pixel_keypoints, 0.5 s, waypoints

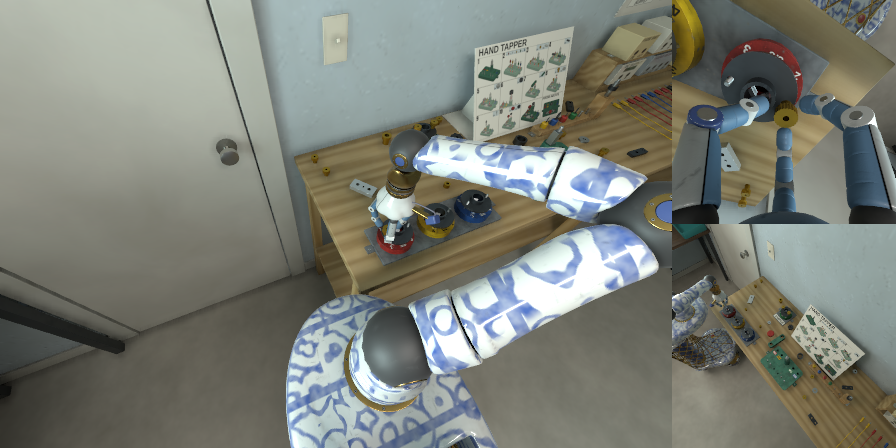R 134 10 719, 0 56 83, -93 29 -20, 36, tips 0 -26 146, 22 13 147, -22 13 147. Base. Head -22 55. Camera 675, 0 -57 -82

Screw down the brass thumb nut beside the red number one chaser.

R560459500559499499542509500t500504501i495497500m505497500 B500500500
